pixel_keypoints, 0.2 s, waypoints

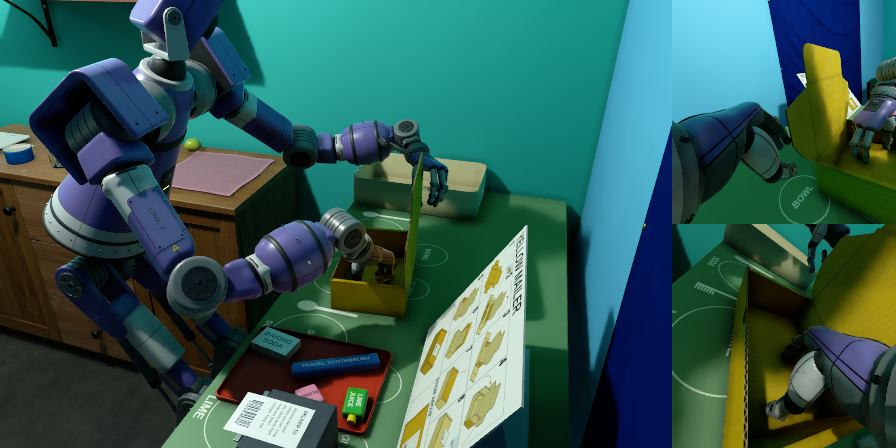R 79 142 1189, 3 88 47, 69 -36 63, 71, tips 15 3 124, 23 88 125, 6 90 125, -10 41 65. L 221 -55 1314, -9 98 -17, -57 8 82, 29, tips 15 -25 124, 24 -69 125, 7 -69 125, -10 -40 66. Base. Camera 1461, -2 -88 -47

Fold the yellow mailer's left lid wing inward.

R533533505521614506545591503t500502500i500500500m500499501r500500500 L592396500583467498595464502t500500500i500501500r500499501 B500500500
